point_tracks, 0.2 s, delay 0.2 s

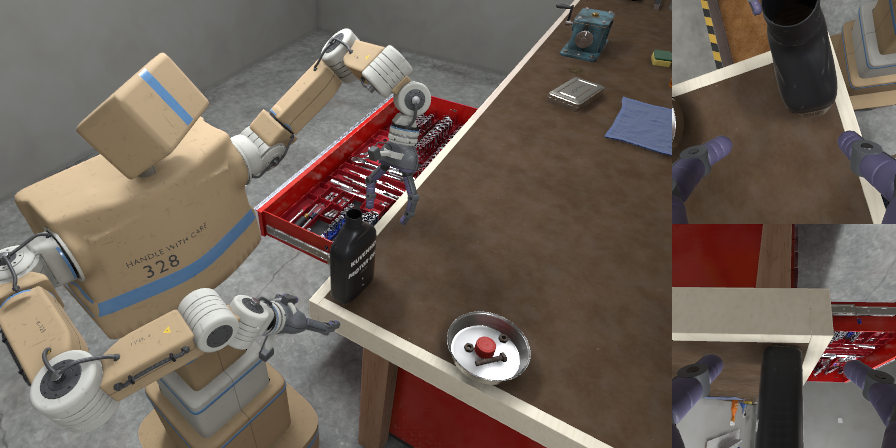R -47 182 988, 45 9 89, -81 -39 44, 92, tips 0 -55 146, 0 54 147. L 109 -29 1018, -17 93 32, -67 -35 65, 80, tips 0 49 146, 0 -48 146. Camera 849, -1 -74 -67
0: (280.3, 315.4, 0.881)
1: (333.9, 324.1, 0.963)
2: (291.3, 298.4, 1.013)
3: (0.000, -0.055, 0.146)
4: (0.000, 0.054, 0.147)
10: (398.1, 154.4, 0.979)
11: (369.1, 201.8, 1.050)
12: (404.1, 217.5, 0.985)
13: (0.000, 0.049, 0.146)
14: (0.000, -0.048, 0.146)

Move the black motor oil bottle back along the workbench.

0: (280.6, 315.5, 0.881)
1: (334.1, 324.2, 0.962)
2: (291.5, 298.5, 1.012)
10: (390.5, 148.2, 0.981)
11: (355.4, 193.6, 1.045)
12: (395.0, 210.9, 1.000)
14: (0.000, -0.049, 0.146)
